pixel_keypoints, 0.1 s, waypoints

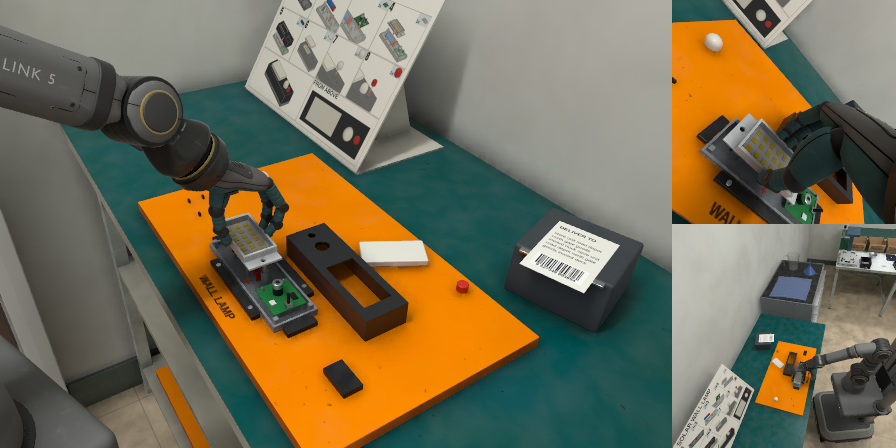R -110 8 719, -3 81 58, 84 -30 46, 39, tips 13 13 104, 18 65 105, 3 65 105. Camera 499, 3 -81 -58

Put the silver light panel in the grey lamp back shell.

R403381509394522508427505499t501514498i500491498m500495499
